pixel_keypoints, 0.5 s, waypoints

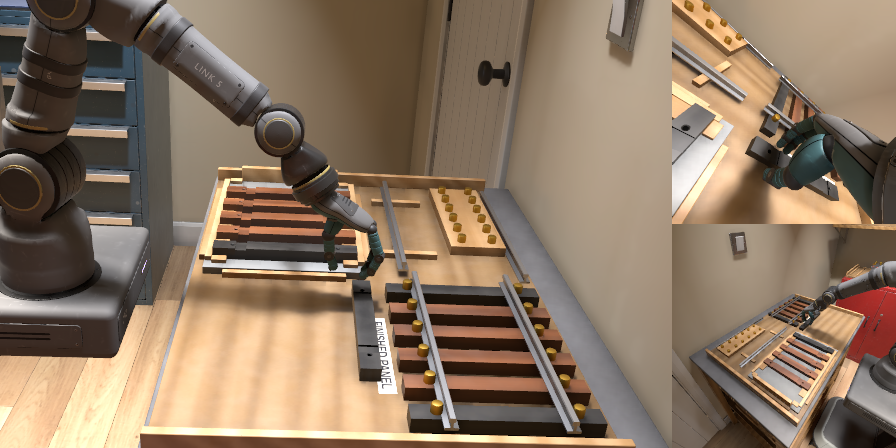R 19 59 1094, -8 91 42, 97 16 -16, 32, tips 13 17 105, 18 61 105, 4 62 106. Base. Camera 578, 6 -91 -41

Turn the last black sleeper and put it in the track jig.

R536483445507604442549606453t500500500i500500500m499501500 B500500500
